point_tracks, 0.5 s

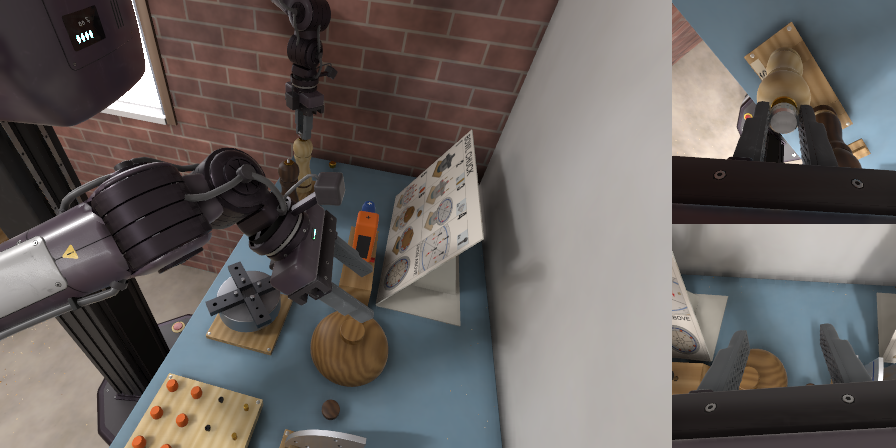R 32 83 450, 69 56 46, -6 67 -74, 60. L -88 -250 964, -8 73 68, 60 58 -55, 25. Base. Camera 680, 8 -73 -67
0: (289.7, 236.6, 0.395)
1: (360.6, 264.0, 0.480)
2: (360.3, 315.3, 0.421)
10: (303.4, 87.4, 0.883)
11: (307.1, 134.6, 0.952)
12: (298.1, 127.5, 0.976)
base: (0.000, 0.000, 0.000)

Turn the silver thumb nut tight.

0: (289.6, 236.7, 0.395)
1: (360.5, 264.0, 0.480)
2: (360.1, 315.3, 0.421)
10: (303.1, 87.6, 0.883)
11: (300.9, 134.5, 0.951)
12: (304.0, 128.0, 0.979)
